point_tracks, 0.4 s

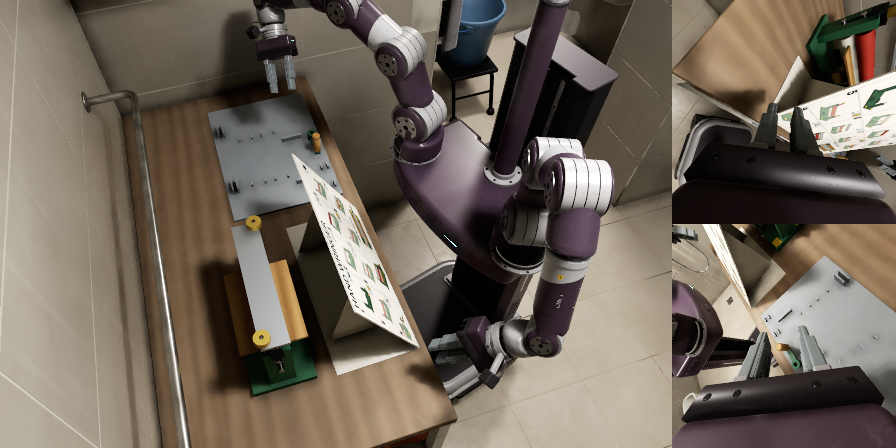R -138 -356 1462, 15 98 16, -93 8 35, 40. L 208 255 1129, -71 28 64, -51 -84 -20, 22. Base. Camera 1170, -3 -60 -80
0: (274.1, 38.4, 1.443)
1: (292.1, 83.9, 1.451)
2: (271.4, 87.8, 1.473)
10: (491.8, 341.4, 1.052)
11: (433.6, 341.9, 1.125)
12: (443.4, 358.3, 1.134)
base: (0.000, 0.000, 0.000)

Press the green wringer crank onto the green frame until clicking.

0: (275.5, 37.8, 1.447)
1: (293.8, 83.2, 1.456)
2: (272.8, 87.2, 1.476)
10: (491.9, 341.3, 1.052)
11: (433.6, 341.8, 1.125)
12: (443.4, 358.2, 1.134)
